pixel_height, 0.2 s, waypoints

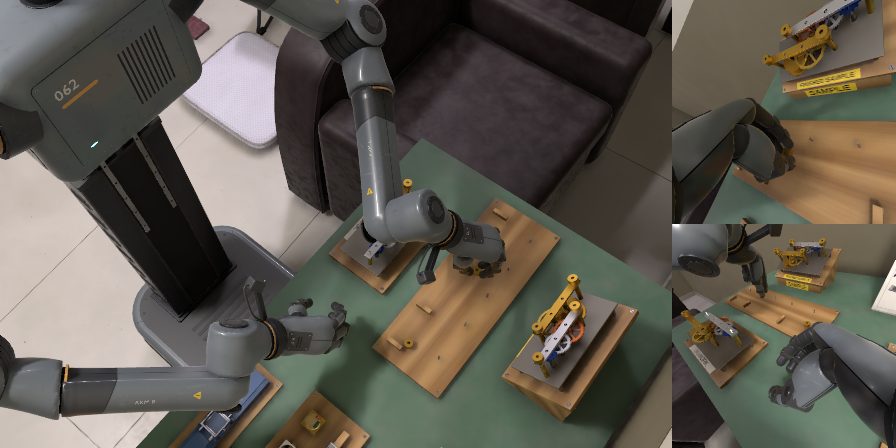R -102 1095 420, 7 74 67, 95 16 -28, 30, tips 17 23 123, 26 70 125, 6 70 125, -15 71 121. L 175 1101 488, 3 100 1, -100 3 -5, 8, tips 16 -34 123, 24 -58 124, 6 -58 124, -14 -43 56. Base. Camera 1158, -6 88 47, 100 7 0

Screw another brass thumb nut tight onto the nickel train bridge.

R320307063499501500501t500500500i500500500m500499500r500500500 L456243096500500499492t501487496i500506498m500507497r500502501 B500500500
